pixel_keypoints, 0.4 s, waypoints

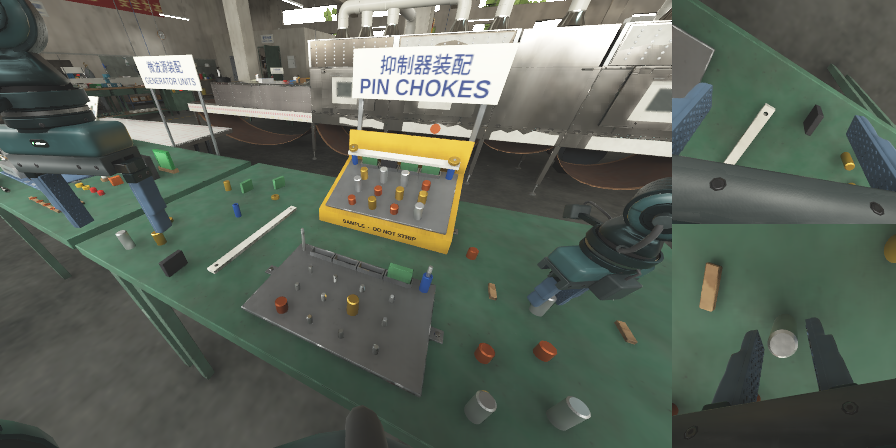R 379 132 400, -2 72 70, 100 -4 7, 36. L -294 -6 304, 0 82 57, -99 -6 8, 110. Base. Head 6 34. Camera 1227, 0 -82 -57

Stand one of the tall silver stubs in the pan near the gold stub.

R765550507693613506722610506 B500500500 E500500
